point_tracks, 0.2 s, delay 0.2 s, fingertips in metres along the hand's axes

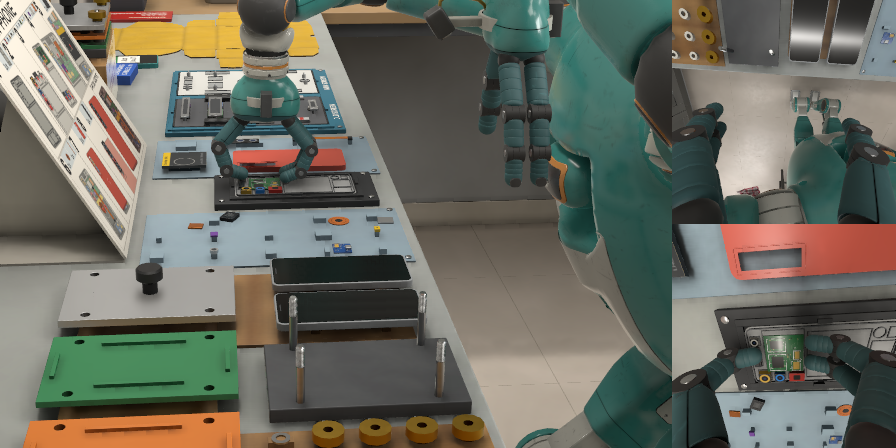R -97 -59 1512, -4 93 37, 100 0 10, 42, tips 0 -31 130, 12 28 131, -12 28 131. L 159 -76 1050, -1 92 38, -11 -38 92, 126, tips 0 75 145, 12 -74 147, -12 -74 147. Base. Camera 526, 1 -93 -38
0: (264.4, 93.0, 1.467)
1: (240.4, 179.2, 1.509)
2: (286.1, 179.3, 1.515)
3 thumb: (0.000, -0.031, 0.130)
4 index: (0.012, 0.028, 0.131)
5 middle: (-0.012, 0.028, 0.131)
10: (514.5, 14.7, 1.004)
11: (486.9, 119.2, 1.117)
12: (525.7, 168.2, 0.983)
13 thumb: (0.000, 0.075, 0.145)
14 index: (0.012, -0.074, 0.147)
15 middle: (-0.012, -0.074, 0.147)
base: (0.000, 0.000, 0.000)

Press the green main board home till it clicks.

0: (273.5, 88.9, 1.467)
1: (255.3, 176.6, 1.510)
2: (301.0, 173.8, 1.514)
3 thumb: (0.000, -0.030, 0.130)
5 middle: (-0.012, 0.029, 0.131)
10: (514.2, 14.8, 1.004)
11: (486.7, 119.3, 1.117)
12: (525.5, 168.3, 0.983)
